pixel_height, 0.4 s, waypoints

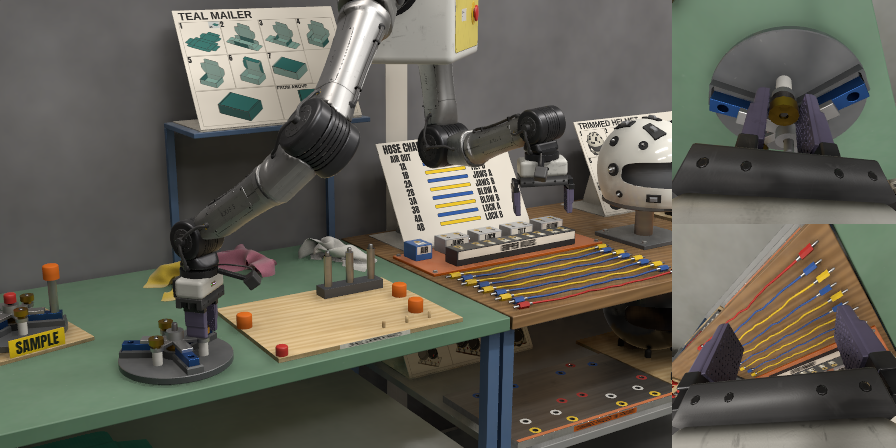R 422 451 1875, 5 100 3, -100 5 5, 94. L -258 602 1604, 0 100 0, -31 0 -95, 30. Base. Camera 672, 0 25 97, 100 2 0

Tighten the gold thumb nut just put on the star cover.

R542206222 L202326070500496500512 B500500500
